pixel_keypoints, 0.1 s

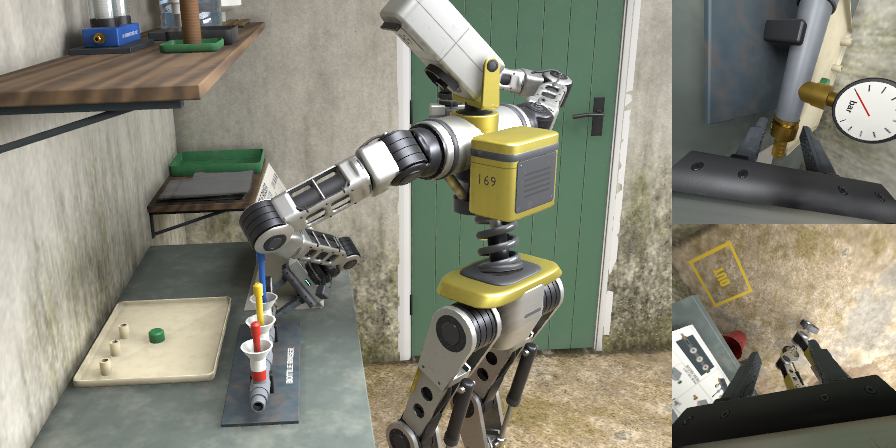R 311 -207 1983, 3 95 31, 100 0 -10, 66. L -151 186 1673, -81 57 13, -58 -77 -27, 46. Base. Camera 1529, -3 -95 -32

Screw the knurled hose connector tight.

R613320500 L476575500430613503438625497 B500500500
